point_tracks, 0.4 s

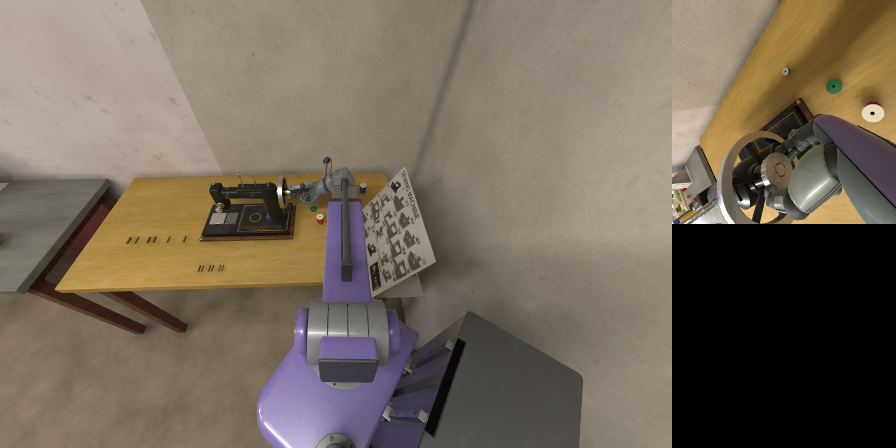R -175 -129 962, -99 10 -5, -2 23 97, 39, tips 15 20 122, 25 73 124, 6 74 123, -8 28 69, -16 30 60. Base. Head -55 52. Camera 1669, 0 -61 -79
0: (321.0, 187.9, 0.967)
1: (289.7, 187.9, 0.933)
2: (292.0, 193.3, 0.990)
3: (0.015, 0.020, 0.122)
4: (0.025, 0.073, 0.124)
5: (0.006, 0.074, 0.123)
6: (-0.008, 0.028, 0.069)
7: (-0.016, 0.030, 0.060)
base: (0.000, 0.000, 0.000)
head: (-0.958, 0.908)

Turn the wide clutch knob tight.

0: (321.0, 189.5, 0.974)
1: (290.4, 185.3, 0.954)
2: (291.3, 196.2, 0.971)
3: (0.017, 0.030, 0.119)
4: (0.023, 0.065, 0.122)
5: (0.006, 0.071, 0.122)
6: (-0.008, 0.029, 0.065)
7: (-0.017, 0.031, 0.060)
